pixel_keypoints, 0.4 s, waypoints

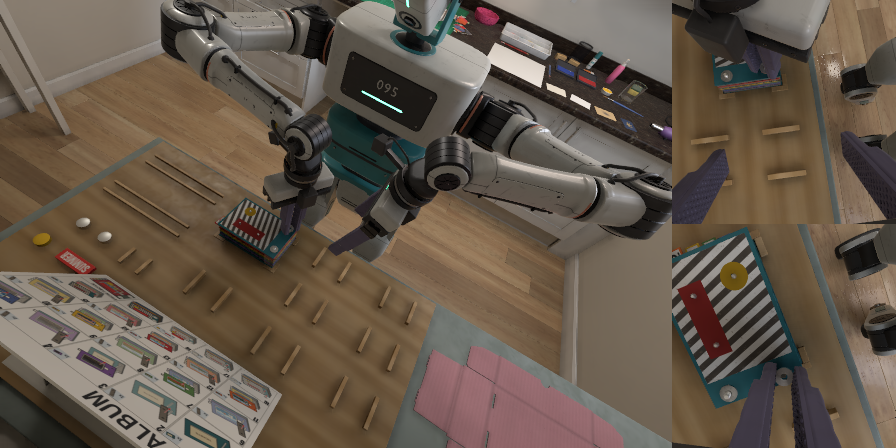R -104 5 739, -23 57 79, 83 -31 46, 16. L 28 9 665, -51 37 78, 46 -65 60, 109. Camera 684, 23 -58 -78

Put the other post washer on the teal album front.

R460456512444510507462501514 L549469500
